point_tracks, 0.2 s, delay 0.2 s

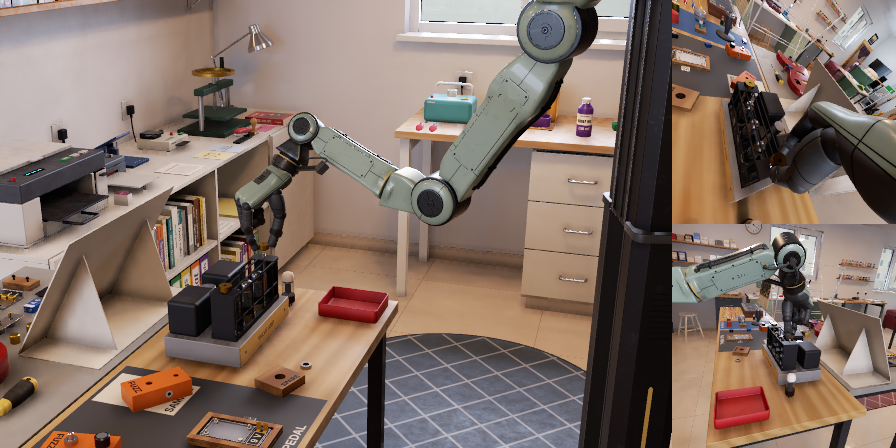R -164 39 1887, 0 94 33, -89 15 -43, 13, tips 20 31 148, 21 72 151, 8 54 76, -13 51 67. Base. Camera 839, 0 -95 -32
0: (258.6, 188.2, 1.848)
1: (267.0, 239.6, 1.894)
2: (253.2, 241.9, 1.880)
3: (0.020, 0.031, 0.148)
4: (0.021, 0.072, 0.151)
5: (0.008, 0.054, 0.076)
6: (-0.013, 0.051, 0.067)
base: (0.000, 0.000, 0.000)

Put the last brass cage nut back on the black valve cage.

0: (259.3, 191.1, 1.850)
1: (265.0, 242.8, 1.894)
2: (256.6, 244.3, 1.885)
3: (0.020, 0.041, 0.147)
4: (0.023, 0.061, 0.147)
5: (0.008, 0.054, 0.075)
